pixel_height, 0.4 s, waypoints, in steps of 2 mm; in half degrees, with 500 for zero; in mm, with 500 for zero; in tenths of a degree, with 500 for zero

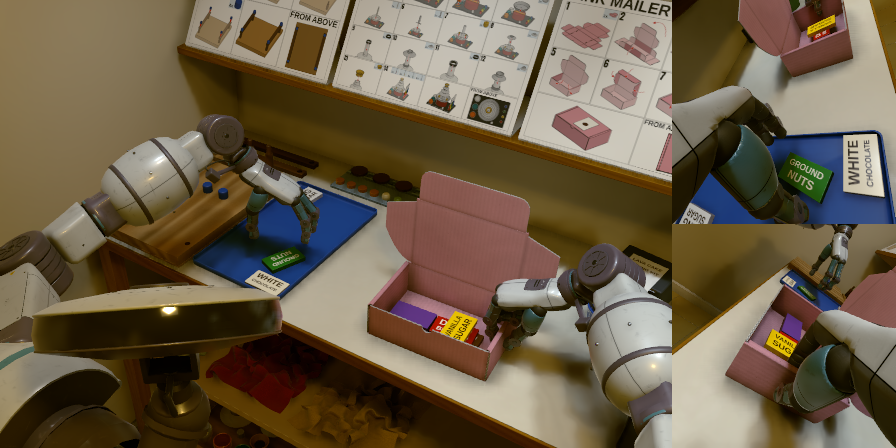R 316 984 1035, -13 99 8, -84 -15 52, 0, tips 21 51 154, 24 76 154, 9 56 78. L -119 949 1327, 0 100 0, -100 0 7, 90, tips 21 -2 153, 30 -113 155, 5 -113 155. Base. Camera 1852, 0 57 82, 100 0 0

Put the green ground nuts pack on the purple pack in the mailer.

R504339433500501500501t501507498i501493498m500500500 L279234448500518500481t500489500i500510500m500510500 B500500500
